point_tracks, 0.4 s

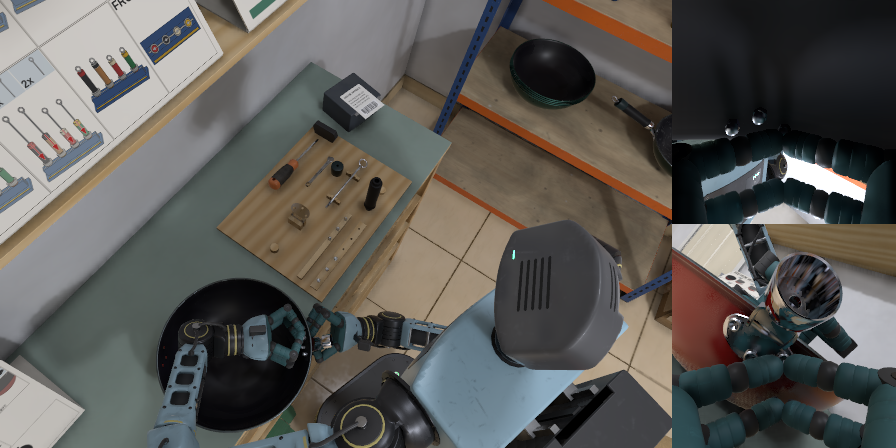R -74 233 1030, -90 -5 -43, 13 -98 -16, 0, tips 19 -8 108, 19 7 109, -19 6 110, -19 -7 113. L -59 227 997, 96 -1 29, -17 -83 54, 0, tips 19 6 108, 19 -7 110, -19 -5 108, -19 5 108. Base. Camera 1090, 9 -46 -88
0: (350.5, 329.9, 1.081)
1: (300.0, 336.9, 1.032)
2: (301.1, 328.1, 1.028)
3: (0.019, -0.008, 0.108)
4: (0.019, 0.007, 0.109)
5: (-0.019, 0.006, 0.110)
6: (-0.019, -0.007, 0.113)
10: (247.8, 337.8, 0.962)
11: (305.8, 328.7, 1.002)
12: (307.1, 337.9, 0.992)
13: (0.019, 0.006, 0.108)
14: (0.019, -0.007, 0.110)
15: (-0.019, -0.005, 0.108)
16: (-0.019, 0.005, 0.108)
base: (0.000, 0.000, 0.000)

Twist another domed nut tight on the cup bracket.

0: (350.3, 329.8, 1.081)
1: (299.7, 336.8, 1.031)
2: (300.8, 327.9, 1.028)
3: (0.019, -0.006, 0.107)
4: (0.019, 0.002, 0.105)
5: (-0.019, 0.004, 0.109)
6: (-0.019, -0.005, 0.112)
10: (248.9, 331.8, 0.966)
11: (307.4, 339.9, 0.991)
12: (304.4, 347.6, 0.998)
13: (0.019, -0.001, 0.104)
14: (0.019, 0.006, 0.098)
15: (-0.019, 0.005, 0.100)
16: (-0.019, -0.005, 0.101)
